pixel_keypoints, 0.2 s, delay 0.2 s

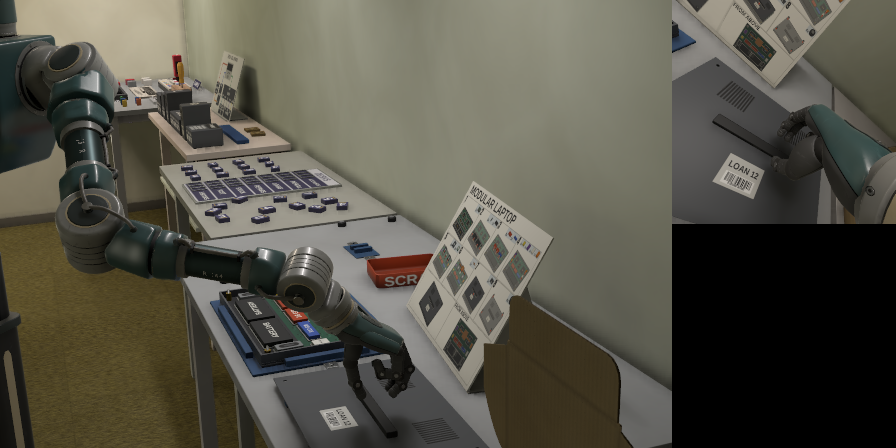R 61 248 1425, 4 96 29, 96 -12 26, 33, tips 15 23 124, 24 71 125, 6 70 126, -10 41 66, -21 39 60. Base. Camera 704, -4 -96 -28

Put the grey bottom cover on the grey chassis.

R534644520522757520550749519t500501500i500500500m500498500l501500500 B500500500
